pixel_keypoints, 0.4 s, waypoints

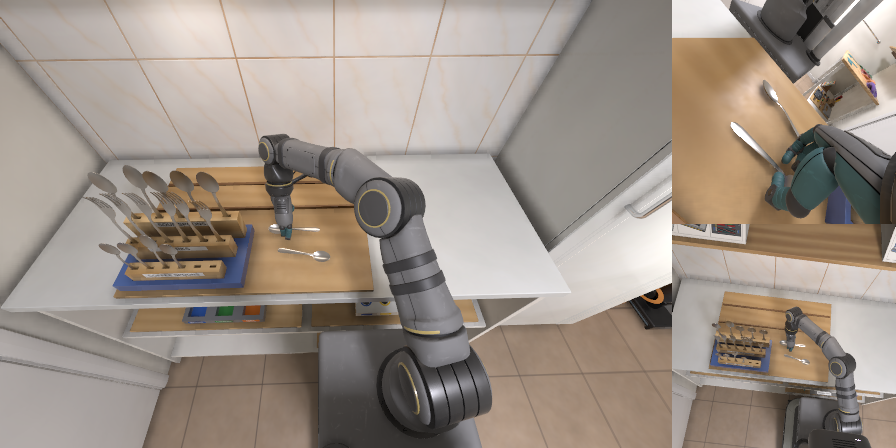R -125 12 710, -3 45 89, 1 90 -45, 7, tips 15 25 90, 15 53 92, 5 37 62. Base. Head -2 53. Camera 595, 0 -60 -80

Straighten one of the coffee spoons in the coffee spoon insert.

R445460462452488471451505465t500500500i500500500m500500500 B500500500
